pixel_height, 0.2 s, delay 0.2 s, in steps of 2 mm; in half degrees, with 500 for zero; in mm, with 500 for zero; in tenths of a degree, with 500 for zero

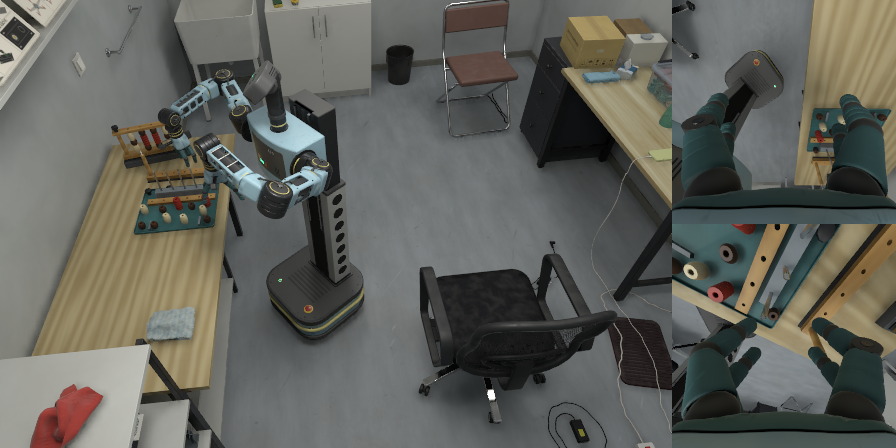R -729 1293 1617, 5 100 5, -61 -1 79, 56, tips 19 -36 131, 19 37 131, -19 37 131, -19 -35 131. L -464 1135 1202, 0 100 0, -100 0 -8, 112, tips 19 66 131, 19 -66 131, -19 -66 131, -19 66 131. Base. Camera 2262, -4 74 68, 100 5 0

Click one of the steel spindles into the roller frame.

R190159485500493498499i500500500m500500500r500500500 L222194563 B500500500
